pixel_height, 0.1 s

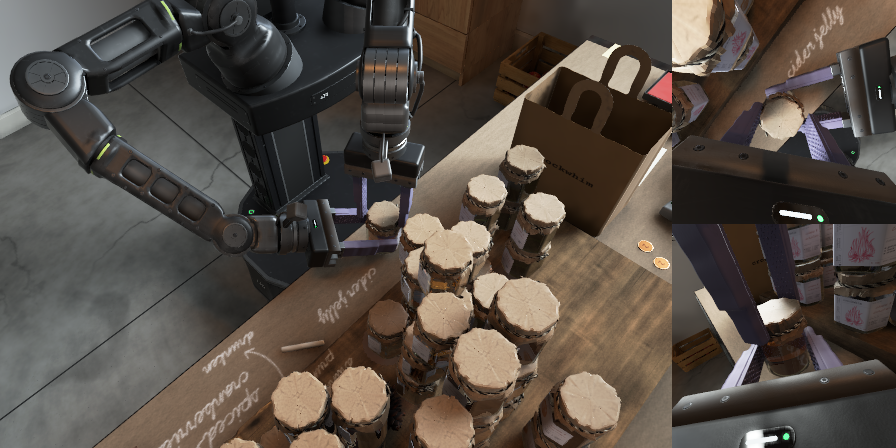R 31 702 512, 94 29 20, 20 0 -98, 54. L 28 651 512, -2 100 -6, -94 0 33, 60. Camera 752, -6 80 60, 100 8 0

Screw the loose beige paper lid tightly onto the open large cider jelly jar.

R383230051500500500491 L382212101500492500500
